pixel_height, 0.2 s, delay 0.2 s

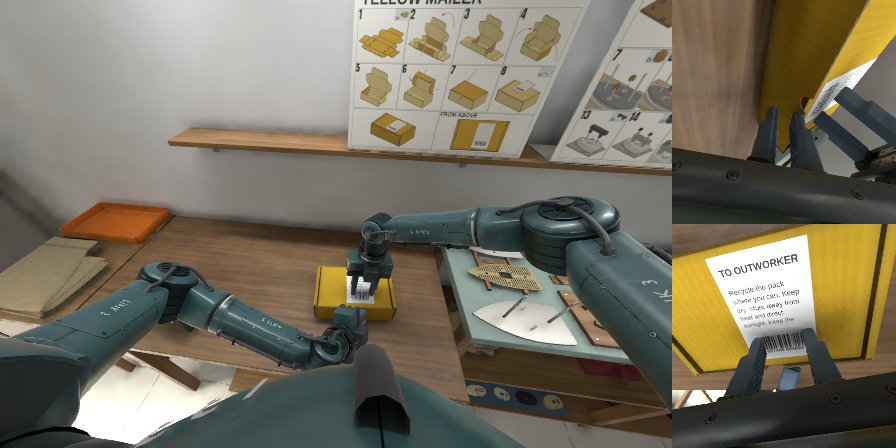R 74 556 341, -11 98 -16, 99 10 -2, 40. L 66 576 273, 43 61 67, 0 -74 67, 14. Base. Head 8 42. Camera 640, 0 67 74, 100 0 0

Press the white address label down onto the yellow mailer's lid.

R362297081493500500500 L360316064500500500501 B500500500
